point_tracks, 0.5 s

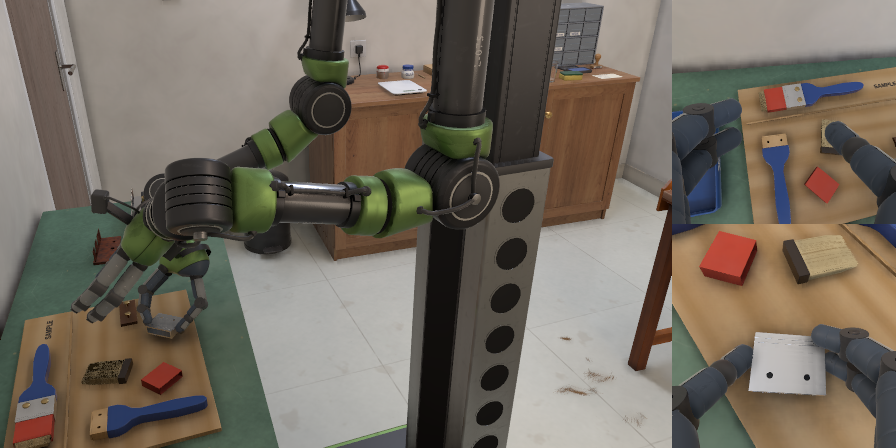R -304 172 1077, -23 93 -28, -97 -20 13, 44, tips 0 -30 146, 12 28 146, -12 35 147. L -314 88 796, -70 66 27, -8 -45 89, 61, tips 0 39 146, 12 -39 147, -12 -39 147. Base. Camera 677, -1 -89 -45
0: (185.1, 255.7, 1.110)
1: (181.7, 323.5, 1.073)
2: (148.1, 315.5, 1.081)
3: (0.000, -0.030, 0.146)
4: (0.012, 0.028, 0.146)
5: (-0.012, 0.035, 0.147)
10: (152.6, 229.5, 0.764)
11: (104.4, 273.8, 0.832)
12: (87.9, 307.2, 0.760)
13: (0.000, 0.039, 0.146)
14: (0.012, -0.039, 0.147)
15: (-0.012, -0.039, 0.147)
base: (0.000, 0.000, 0.000)

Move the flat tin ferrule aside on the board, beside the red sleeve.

0: (197.8, 265.3, 1.049)
1: (188.8, 336.4, 1.013)
2: (162.2, 329.4, 1.019)
3: (0.000, -0.022, 0.144)
4: (0.012, 0.026, 0.146)
5: (-0.012, 0.025, 0.145)
10: (153.0, 229.4, 0.764)
11: (104.8, 273.5, 0.832)
12: (88.2, 307.2, 0.760)
